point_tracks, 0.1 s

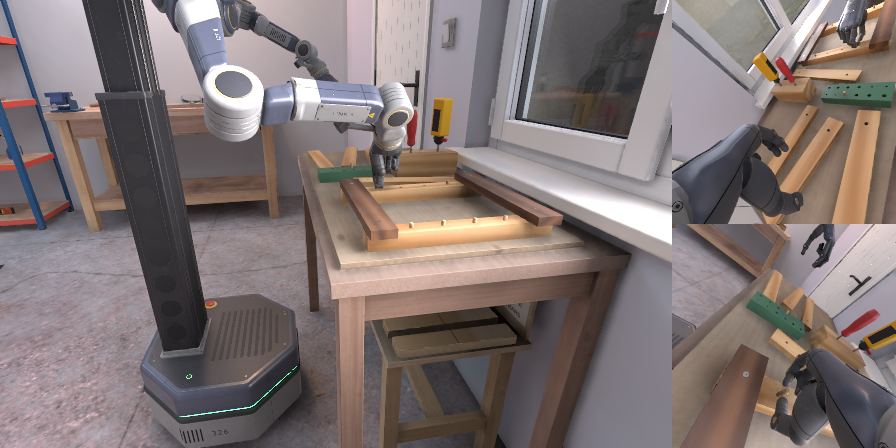R 103 -93 881, 3 90 44, 2 -44 90, 8, tips 17 30 106, 19 61 107, 7 44 65, -10 42 58, -22 41 53. L -5 -395 1273, 2 92 39, -90 -16 42, 60, tips 15 -9 125, 23 -84 126, 6 -84 125, -10 -40 66, -22 -39 59. Base. Camera 1065, -2 -92 -39
0: (377.8, 137.0, 0.828)
1: (377.0, 187.4, 0.868)
2: (376.1, 183.5, 0.893)
3: (0.017, 0.030, 0.106)
4: (0.019, 0.061, 0.107)
5: (0.007, 0.044, 0.065)
6: (-0.010, 0.042, 0.058)
7: (-0.022, 0.041, 0.053)
10: (333.0, 77.0, 1.226)
11: (323.8, 112.8, 1.289)
12: (343.8, 113.4, 1.256)
13: (0.015, -0.009, 0.125)
14: (0.023, -0.084, 0.126)
15: (0.006, -0.084, 0.125)
16: (-0.010, -0.040, 0.066)
17: (-0.022, -0.039, 0.059)
base: (0.000, 0.000, 0.000)

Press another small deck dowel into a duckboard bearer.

0: (377.9, 136.6, 0.827)
1: (377.1, 187.1, 0.868)
2: (376.2, 183.1, 0.893)
3: (0.017, 0.031, 0.107)
4: (0.018, 0.063, 0.107)
5: (0.007, 0.045, 0.071)
6: (-0.010, 0.041, 0.063)
7: (-0.022, 0.040, 0.057)
10: (332.9, 77.0, 1.226)
11: (323.7, 112.8, 1.290)
12: (343.8, 113.4, 1.256)
14: (0.023, -0.085, 0.126)
15: (0.006, -0.085, 0.125)
